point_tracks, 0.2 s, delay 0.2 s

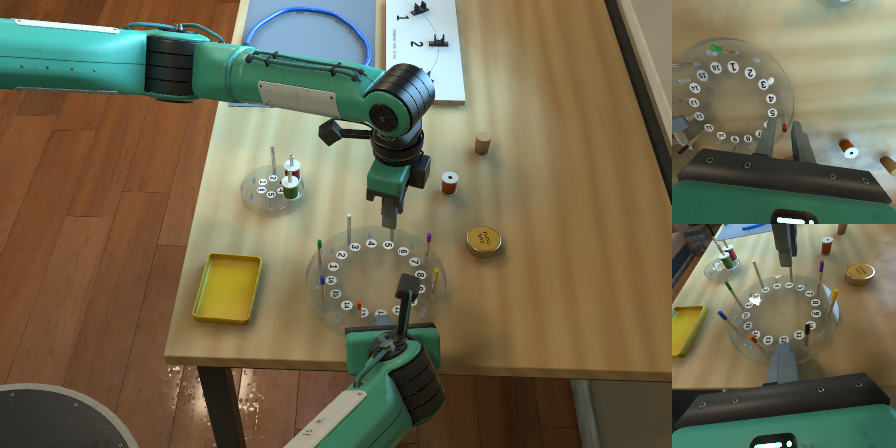R 63 134 1065, -5 -18 98, 100 -6 5, 0. L 82 -16 1153, 1 67 74, 35 -70 62, 21. Camera 918, 0 -67 -74
0: (393.4, 354.3, 0.947)
1: (374.6, 324.2, 1.065)
2: (389.5, 323.3, 1.066)
10: (395.4, 150.7, 1.064)
11: (396.1, 201.9, 1.166)
12: (387.5, 221.9, 1.140)

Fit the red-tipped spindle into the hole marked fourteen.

0: (393.3, 355.8, 0.951)
1: (374.5, 326.4, 1.068)
2: (389.4, 325.5, 1.069)
10: (395.6, 147.9, 1.060)
11: (394.2, 204.5, 1.156)
12: (389.9, 214.3, 1.143)
